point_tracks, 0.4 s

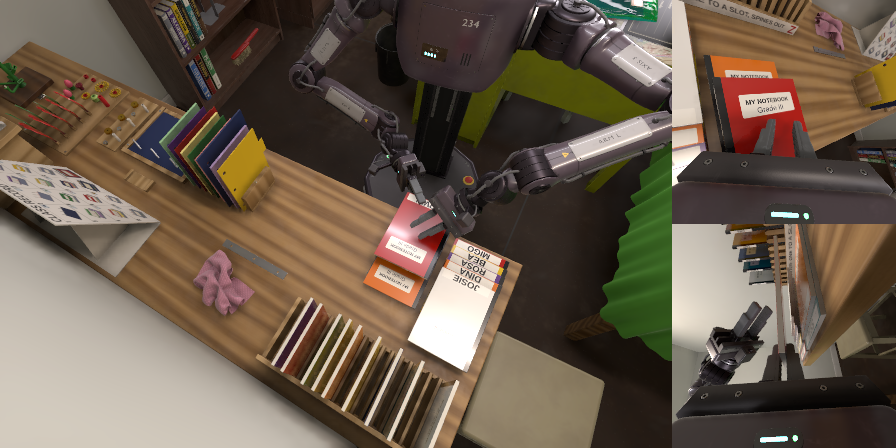R 230 -62 1008, 27 85 -45, 8 45 89, 7. L 208 13 925, -66 43 61, -59 -80 -7, 24. Base. Camera 950, -8 -43 -90
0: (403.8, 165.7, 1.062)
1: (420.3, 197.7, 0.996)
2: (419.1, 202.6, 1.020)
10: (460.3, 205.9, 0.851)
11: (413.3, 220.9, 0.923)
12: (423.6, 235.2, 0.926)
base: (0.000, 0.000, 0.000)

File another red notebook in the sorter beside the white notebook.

0: (385.5, 161.6, 1.045)
1: (404.5, 187.4, 0.964)
2: (404.4, 192.6, 0.980)
10: (474.0, 212.3, 0.759)
11: (418.7, 220.2, 0.832)
12: (428.0, 236.4, 0.841)
